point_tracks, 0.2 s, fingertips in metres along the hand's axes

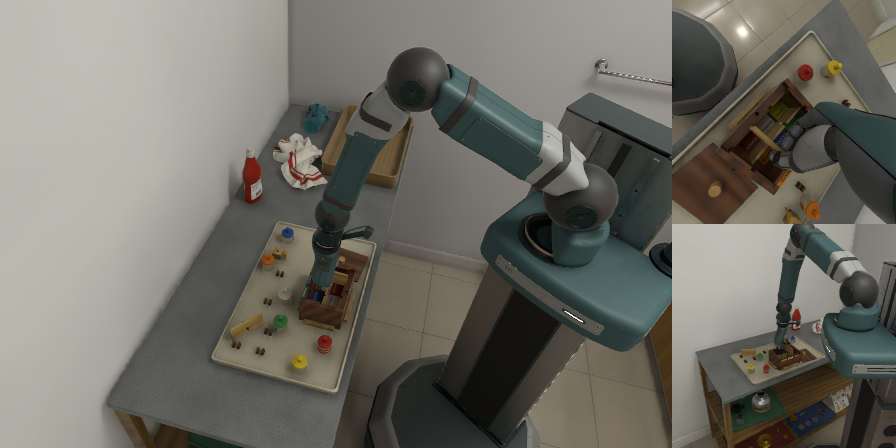R -22 119 1223, 1 13 99, -28 95 -12, 0, tips 19 44 123, 19 55 108, 6 44 72. Base. Camera 1047, 6 -71 -70
0: (324.5, 268.9, 1.104)
1: (327.3, 267.0, 1.224)
2: (325.1, 274.7, 1.222)
3 thumb: (0.019, 0.044, 0.123)
4 index: (0.019, 0.055, 0.108)
5 middle: (0.006, 0.044, 0.072)
base: (0.000, 0.000, 0.000)

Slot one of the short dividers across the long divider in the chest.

0: (321.9, 269.4, 1.113)
1: (327.0, 268.2, 1.232)
2: (325.0, 276.0, 1.230)
3 thumb: (0.023, 0.066, 0.113)
4 index: (0.020, 0.049, 0.106)
5 middle: (0.006, 0.044, 0.071)
